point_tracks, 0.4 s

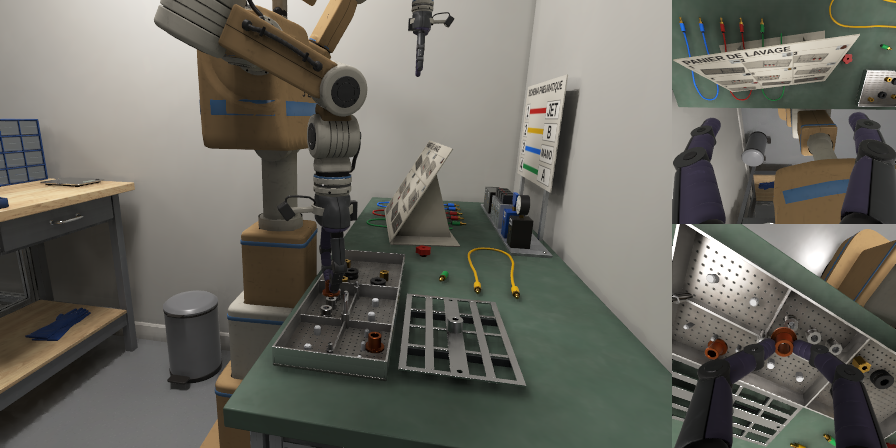R -7 94 679, -1 97 26, -27 -25 93, 14, tips 0 -16 145, 0 15 146. L 238 -445 1171, -1 97 25, -16 25 -96, 126, tips 0 75 146, 0 -74 147. Base. Camera 1218, 1 -97 -25
0: (331.2, 209.1, 0.648)
1: (333.3, 283.3, 0.663)
2: (328.0, 275.4, 0.695)
3: (0.000, -0.016, 0.145)
4: (0.000, 0.015, 0.146)
10: (420.6, 22.6, 1.141)
11: (418.9, 65.0, 1.101)
12: (417.1, 70.9, 1.241)
13: (0.000, 0.075, 0.146)
14: (0.000, -0.074, 0.147)
base: (0.000, 0.000, 0.000)

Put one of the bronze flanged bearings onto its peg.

0: (317.0, 233.2, 0.609)
1: (318.5, 309.4, 0.631)
2: (315.7, 303.8, 0.649)
3: (0.000, -0.009, 0.143)
4: (0.000, 0.004, 0.142)
10: (420.7, 22.6, 1.141)
11: (418.9, 65.0, 1.101)
12: (417.2, 71.0, 1.241)
